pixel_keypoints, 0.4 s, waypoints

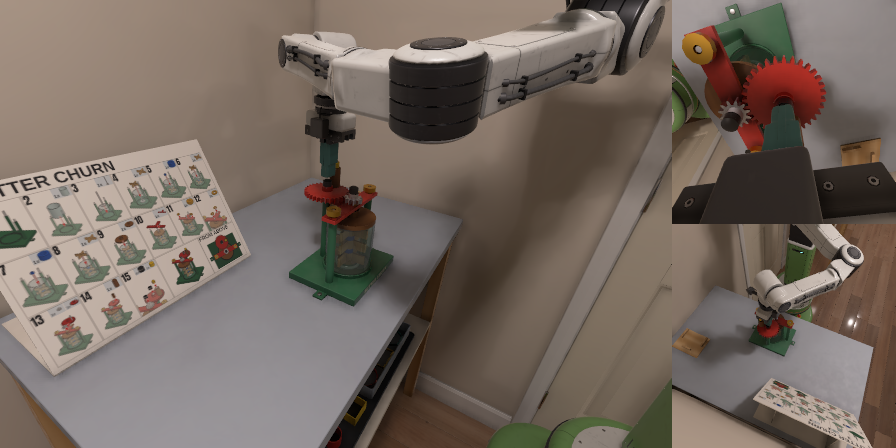R -17 -116 733, -5 88 46, -80 -32 51, 0. Base. Camera 472, 6 -88 -46

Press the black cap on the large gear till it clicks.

R518297431525396419501386450 B500499500
